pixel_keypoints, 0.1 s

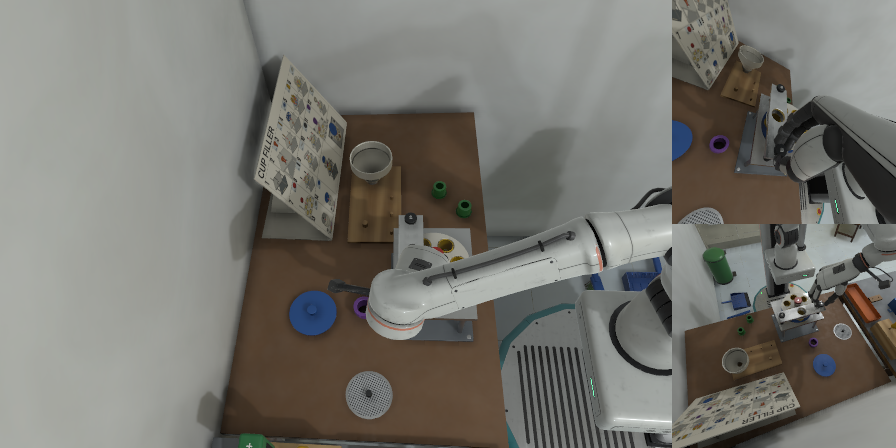R 151 145 1042, 10 54 84, 41 -79 46, 17, tips 19 49 175, 34 86 178, 9 88 178, -15 61 80, -32 59 73. Base. Camera 1173, -10 -54 -84

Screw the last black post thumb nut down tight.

R575565500572613504576599497t509523492i497489496m500487495r500500500l500500500 B500500500
